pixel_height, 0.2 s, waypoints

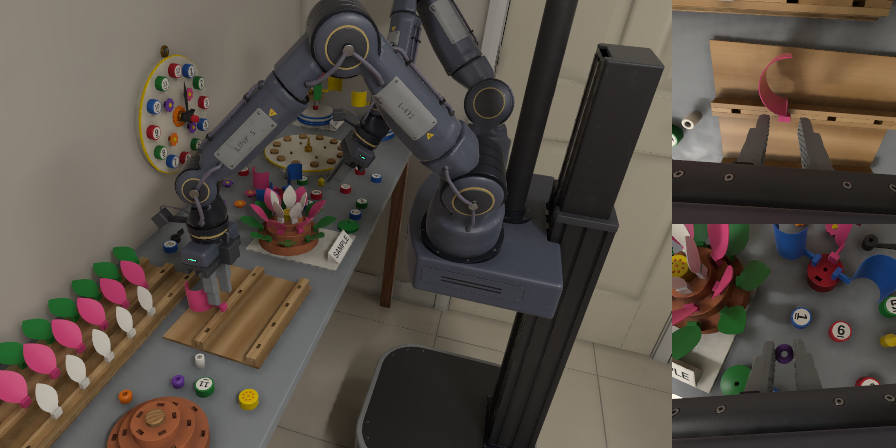R 16 592 1144, -54 84 -7, -12 0 99, 18. L -185 616 744, 6 100 -2, 35 0 94, 29. Base. Camera 680, 2 53 85, 100 -4 0

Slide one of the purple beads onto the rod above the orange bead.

R336162121500515500482 L219291064 B500500500
